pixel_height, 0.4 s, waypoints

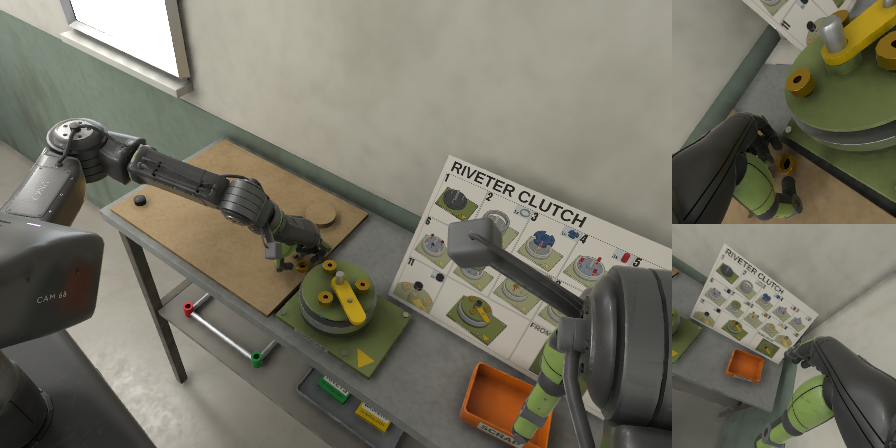R 212 354 183, 0 100 0, 67 0 74, 96, tips 15 -12 123, 21 106 124, 4 106 125, -13 107 122, -28 104 102. L -24 719 601, -1 100 0, -91 -1 -42, 22, tips 17 -21 106, 17 -72 108, 6 -44 74, -10 -40 66, -21 -40 59. Base. Camera 736, 5 70 71, 100 -7 0

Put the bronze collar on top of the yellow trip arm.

R554377382 L300269005500500500499t500500500i499500500m500500500r500500500l500500500
